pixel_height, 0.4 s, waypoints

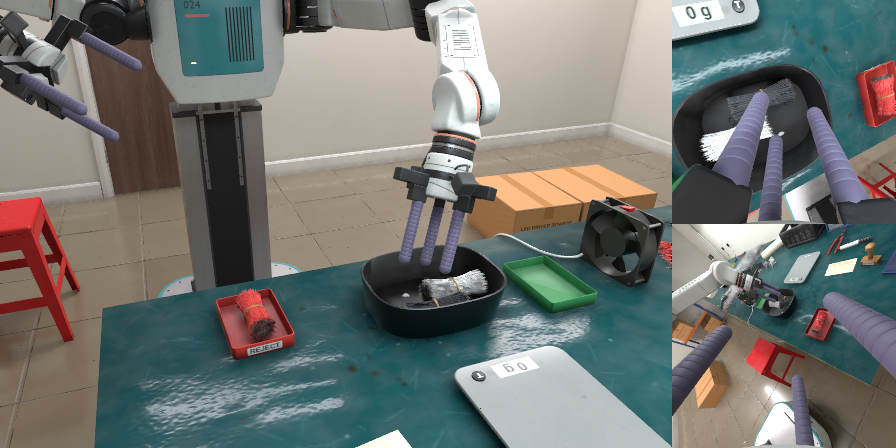R -322 184 764, 88 41 -24, -20 -14 -97, 116. L 132 404 699, -23 89 -39, -92 -33 -21, 53. Camera 502, 0 44 90, 100 0 0

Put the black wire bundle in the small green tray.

R108102318500500500500 L413308032500501500497
